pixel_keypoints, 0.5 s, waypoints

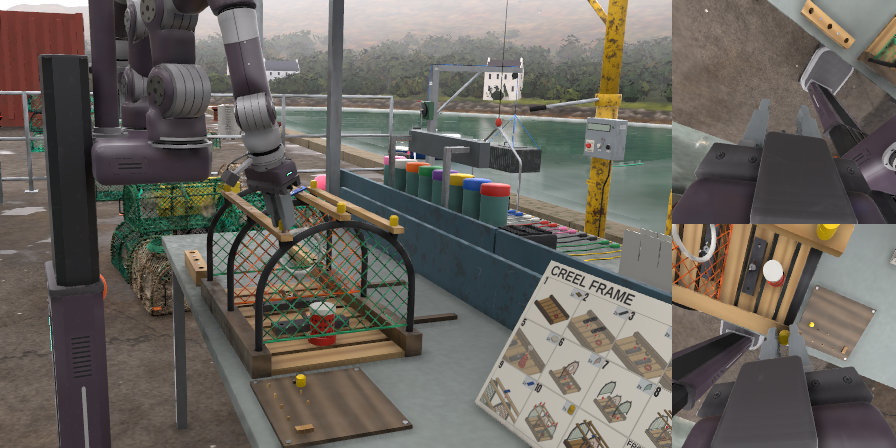R -103 -8 1329, 19 87 46, 78 15 -60, 17. L -617 -315 1965, -2 98 22, 64 18 -75, 40. Base. Camera 591, 2 -98 -21

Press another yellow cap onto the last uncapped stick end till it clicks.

R432414501443496497451498505 L285273500 B500500500
